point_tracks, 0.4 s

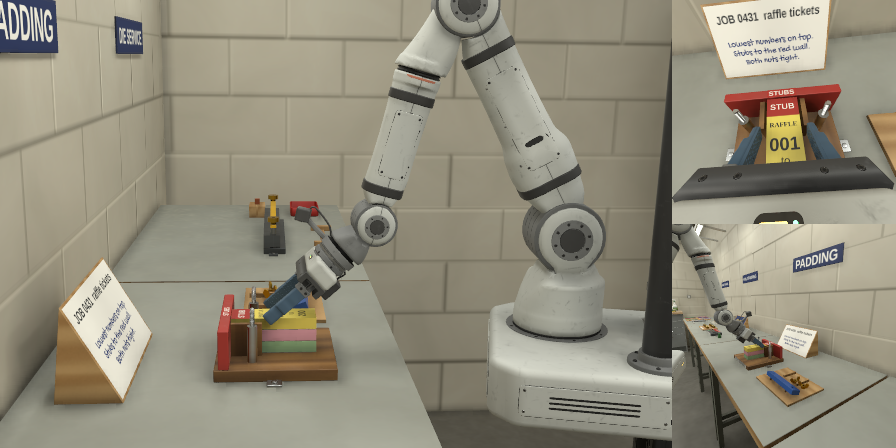R -107 142 1343, -76 65 7, -8 -20 98, 64. Base. Camera 502, 1 -98 -20
0: (325.5, 261.4, 1.334)
1: (271.1, 315.8, 1.301)
2: (271.2, 300.5, 1.384)
base: (0.000, 0.000, 0.000)

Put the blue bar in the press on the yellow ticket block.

0: (323.5, 220.9, 1.336)
1: (267.9, 271.5, 1.319)
2: (265.9, 256.5, 1.380)
